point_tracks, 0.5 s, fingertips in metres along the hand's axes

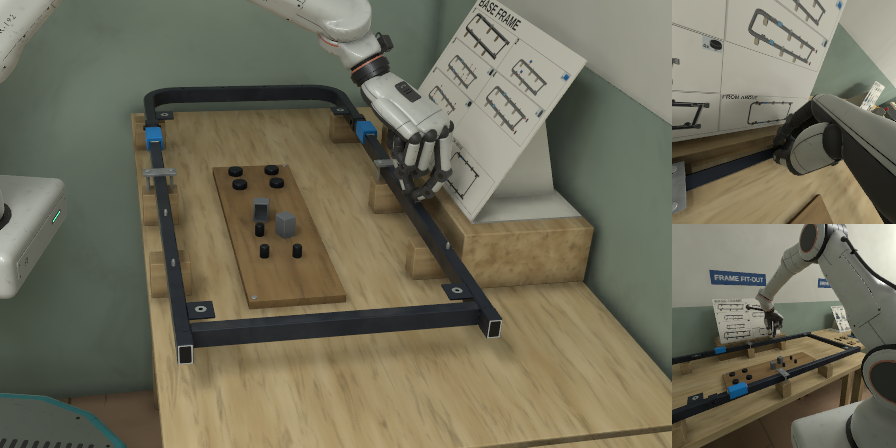R 132 -62 1559, -2 90 43, 85 24 -47, 4, tips 21 54 176, 34 81 178, 9 78 177, -15 61 80, -31 60 72. Base. Camera 764, 6 -89 -45
0: (418.9, 116.4, 1.507)
1: (408.6, 183.8, 1.565)
2: (421.3, 187.0, 1.553)
3 thumb: (0.021, 0.054, 0.176)
4 index: (0.034, 0.081, 0.178)
5 middle: (0.009, 0.078, 0.177)
6 ring: (-0.015, 0.061, 0.080)
7 little: (-0.031, 0.060, 0.072)
base: (0.000, 0.000, 0.000)

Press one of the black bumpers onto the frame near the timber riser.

0: (418.2, 120.9, 1.510)
1: (409.0, 188.2, 1.567)
2: (419.7, 190.9, 1.557)
3 thumb: (0.024, 0.072, 0.170)
4 index: (0.031, 0.069, 0.173)
5 middle: (0.009, 0.073, 0.175)
6 ring: (-0.015, 0.062, 0.079)
7 little: (-0.030, 0.059, 0.073)
